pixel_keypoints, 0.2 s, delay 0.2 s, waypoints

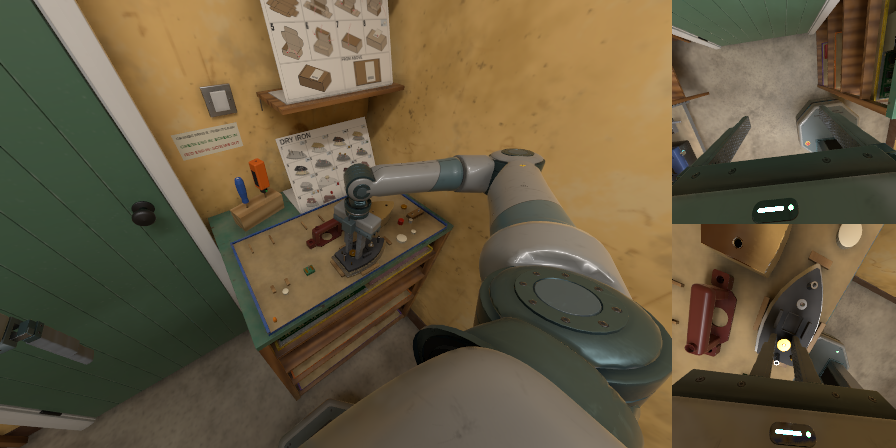R 56 87 712, 0 72 70, 76 46 -47, 28. L -534 278 398, 0 71 70, 83 -39 40, 128. Base. Head -34 44. Camera 621, 0 -71 -70

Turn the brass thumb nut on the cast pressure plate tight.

R519499500511535494522543506 L131702500 B500500499
